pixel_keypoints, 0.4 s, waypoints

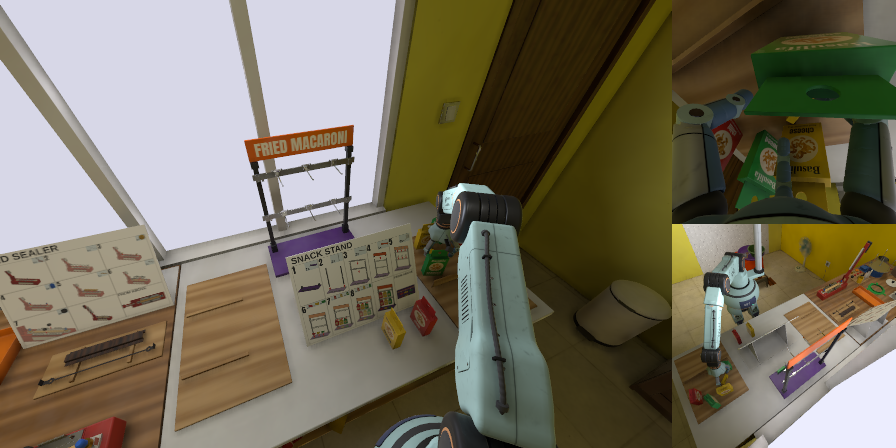R 409 104 976, 15 70 70, -83 -30 47, 78, tips 0 -47 147, 41 23 147, -41 23 146. Base. Camera 1578, 0 -75 -66

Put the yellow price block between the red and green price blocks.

R602517524612553520585538524t500500500i500500500m500500500 B500500500
